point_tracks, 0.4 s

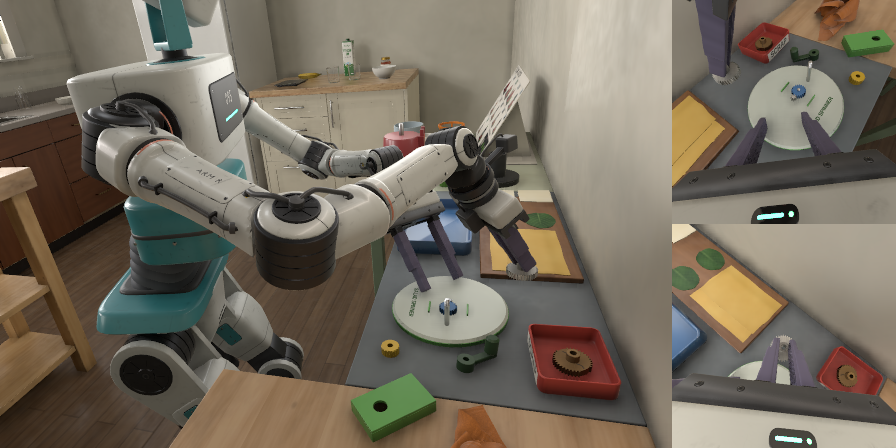R 321 61 771, 60 65 47, 29 37 -88, 17. L 197 104 848, 37 89 -26, -89 27 -36, 64. Base. Camera 497, -10 -90 -42
0: (490.8, 212.3, 0.715)
1: (514.1, 253.6, 0.787)
2: (528.0, 263.0, 0.755)
10: (412.6, 221.3, 0.879)
11: (420.8, 284.6, 0.832)
12: (456.6, 270.7, 0.863)
base: (0.000, 0.000, 0.000)

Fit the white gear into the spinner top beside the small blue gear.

0: (445.5, 213.3, 0.675)
1: (476.9, 259.0, 0.741)
2: (484.0, 264.5, 0.723)
10: (412.5, 223.1, 0.880)
11: (420.5, 286.6, 0.835)
12: (456.3, 272.5, 0.866)
